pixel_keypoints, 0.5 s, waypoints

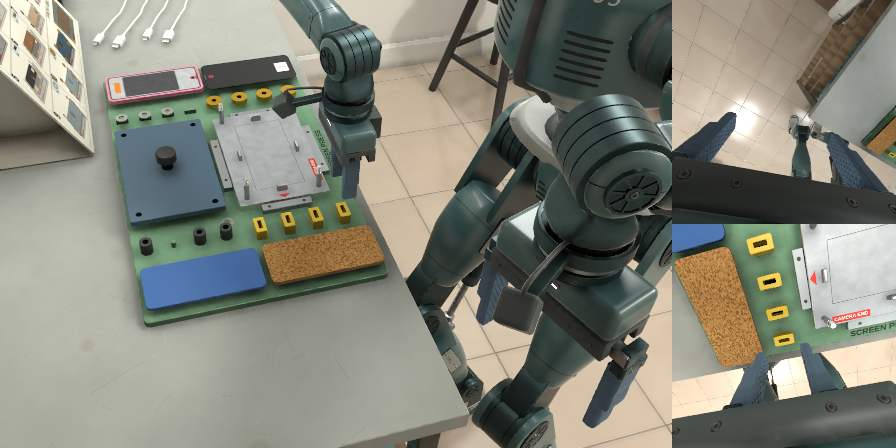R 11 -64 1150, -3 71 70, -30 -68 67, 40. L 166 107 648, -3 72 70, -58 -58 57, 110. Base. Camera 842, 3 -72 -70

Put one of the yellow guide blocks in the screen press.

R509379535512493533501453532 L739544500 B500500500
